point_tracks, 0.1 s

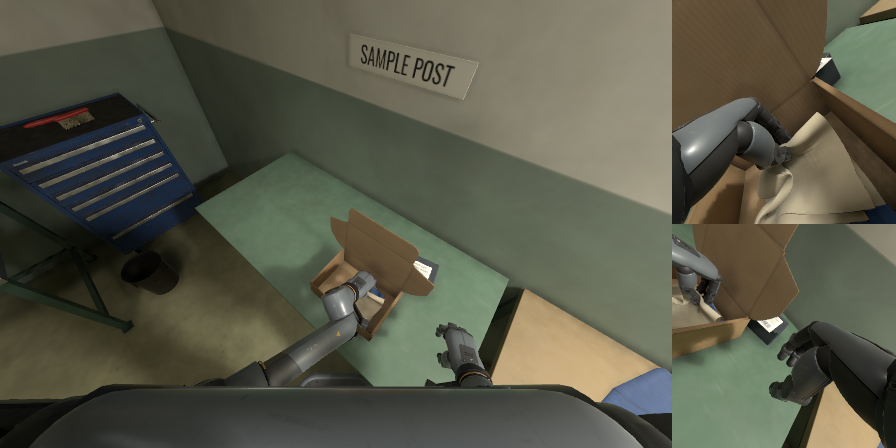R 286 328 605, 4 48 88, 30 -84 44, 36, tips 17 20 124, 26 73 125, 6 73 125, -15 73 121. L 110 236 803, 15 46 88, -64 72 -27, 0, tips 12 -37 124, 24 -51 125, 6 -54 126, -13 -48 121. Base. Head 0 52. Camera 835, 0 -61 -79
0: (461.4, 344.5, 0.500)
1: (440.0, 356.0, 0.593)
2: (441.9, 333.4, 0.617)
3: (0.017, 0.020, 0.124)
4: (0.026, 0.073, 0.125)
5: (0.006, 0.073, 0.125)
6: (-0.015, 0.073, 0.121)
10: (364.6, 280.9, 0.697)
11: (363.9, 291.0, 0.800)
12: (367.3, 286.6, 0.805)
13: (0.012, -0.037, 0.124)
14: (0.024, -0.051, 0.125)
15: (0.006, -0.054, 0.126)
16: (-0.013, -0.048, 0.121)
base: (0.000, 0.000, 0.000)
head: (0.001, 0.909)

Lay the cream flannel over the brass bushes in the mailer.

0: (461.3, 344.5, 0.500)
1: (440.0, 356.1, 0.592)
2: (441.9, 333.3, 0.618)
3: (0.017, 0.019, 0.123)
10: (364.7, 281.0, 0.697)
11: (364.0, 291.1, 0.800)
12: (367.4, 286.6, 0.805)
13: (0.018, -0.046, 0.119)
14: (0.024, -0.054, 0.124)
15: (0.006, -0.057, 0.123)
16: (-0.014, -0.059, 0.121)
